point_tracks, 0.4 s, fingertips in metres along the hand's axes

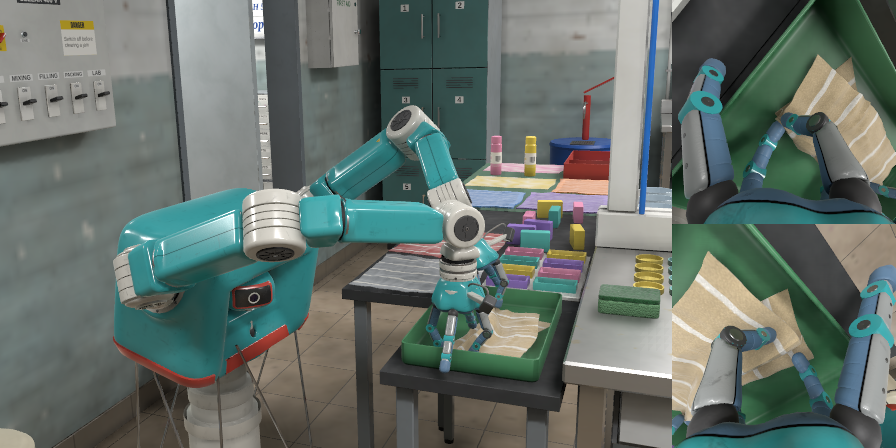R 203 207 1198, 6 97 23, -92 -4 40, 28, tips 0 -20 122, 92 0 112, 0 22 122, -93 0 112. L 300 151 1379, 40 91 6, 82 -33 -47, 0, tips 0 5 122, 75 0 122, 0 -8 122, -75 0 122. Base. Camera 509, -3 -97 -24
0: (457.2, 279.0, 1.170)
1: (472.9, 350.0, 1.189)
2: (444.2, 346.7, 1.208)
3 thumb: (0.000, -0.020, 0.122)
4 index: (0.092, 0.000, 0.112)
5 middle: (0.000, 0.022, 0.122)
6 ring: (-0.093, 0.000, 0.112)
10: (468.3, 245.0, 1.372)
11: (498.1, 301.1, 1.374)
12: (488.4, 304.1, 1.384)
13 thumb: (0.000, 0.005, 0.122)
14 index: (0.075, 0.000, 0.122)
15 middle: (0.000, -0.008, 0.122)
16 ring: (-0.075, 0.000, 0.122)
base: (0.000, 0.000, 0.000)

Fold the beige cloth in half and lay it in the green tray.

0: (455.0, 277.8, 1.170)
1: (473.2, 348.7, 1.187)
2: (442.6, 345.8, 1.208)
3 thumb: (0.000, -0.022, 0.123)
4 index: (0.094, 0.000, 0.110)
5 middle: (0.000, 0.024, 0.123)
6 ring: (-0.095, 0.000, 0.109)
10: (468.4, 245.0, 1.372)
11: (498.2, 301.1, 1.374)
12: (488.5, 304.1, 1.384)
13 thumb: (0.000, -0.014, 0.108)
14 index: (0.076, 0.000, 0.122)
15 middle: (0.000, 0.019, 0.100)
16 ring: (-0.076, 0.000, 0.122)
